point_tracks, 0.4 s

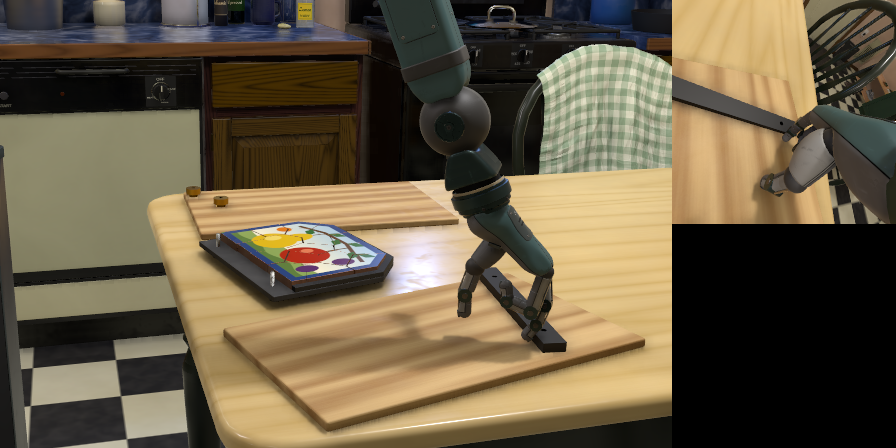R 186 109 1069, -25 90 35, 93 33 -19, 40, tips 15 9 124, 15 85 125, 7 44 74. Base. Camera 1198, 2 -96 -29
0: (530.6, 223.3, 1.027)
1: (471.7, 308.4, 1.075)
2: (522.0, 326.7, 1.063)
3: (0.015, 0.009, 0.124)
4: (0.015, 0.085, 0.125)
5: (0.007, 0.044, 0.074)
base: (0.000, 0.000, 0.000)

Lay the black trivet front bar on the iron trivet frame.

0: (529.1, 199.7, 1.071)
1: (482.9, 291.9, 1.102)
2: (526.9, 301.3, 1.099)
3: (0.015, 0.014, 0.124)
4: (0.015, 0.079, 0.125)
